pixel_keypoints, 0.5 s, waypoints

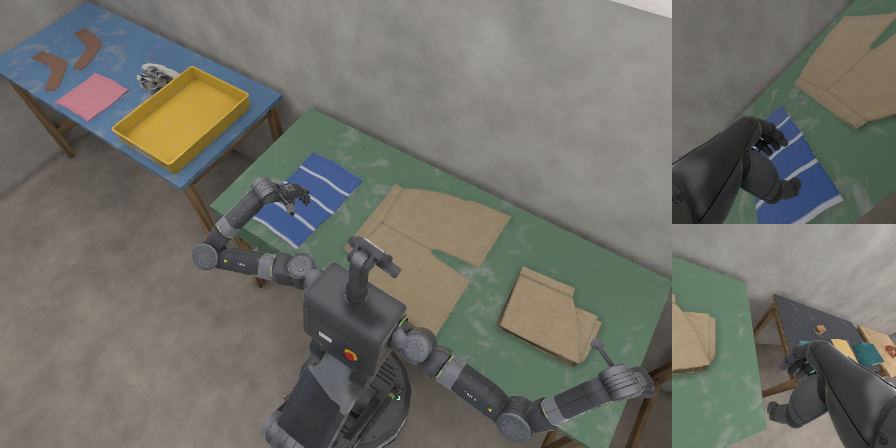R 775 440 1304, 7 55 83, 96 -27 10, 51, tips 15 17 124, 21 81 126, 4 84 125, -12 82 122, -27 84 109. L -138 -59 1756, 5 55 83, -70 61 -36, 50, tips 16 -17 124, 21 -81 126, 4 -84 125, -12 -81 122, -27 -82 111. Base. Camera 2458, -6 -55 -83

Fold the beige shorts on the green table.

R764614611741646601755632605t500497500i500498500m500496500r500498500l500499500 L491430524488467523499452521t500503500i500502500m500504500r500502500l500500499 B500500500
